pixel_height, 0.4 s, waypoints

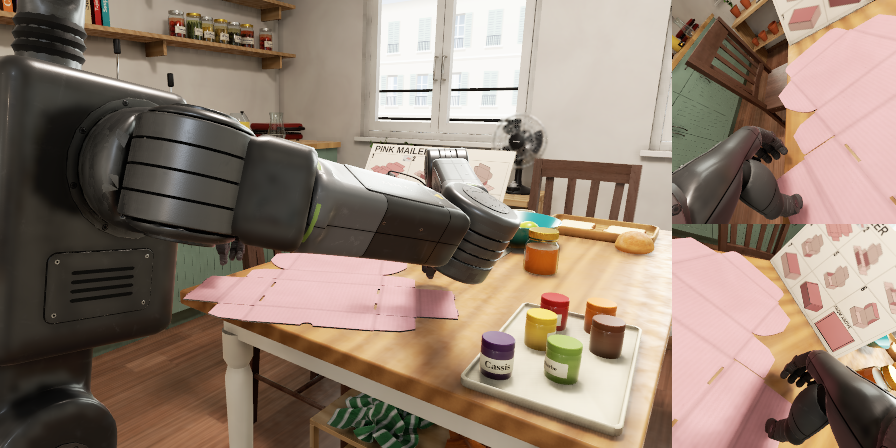R 190 301 927, -3 98 -17, 14 17 97, 59, tips 15 10 124, 21 84 125, 4 84 125, -12 85 122, -27 87 109. L -220 299 991, -2 99 -17, -15 -17 -97, 59, tips 15 -10 125, 21 -84 125, 4 -84 125, -12 -85 122, -27 -87 109. Base. Camera 353, 0 22 97, 100 -1 0

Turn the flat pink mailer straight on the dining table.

R427277033500500500501t500500500i500500500m500500500r500499500l500500500 L230264035500500500501t500500500i500500500m500500500r500500500l500500500 B500500500
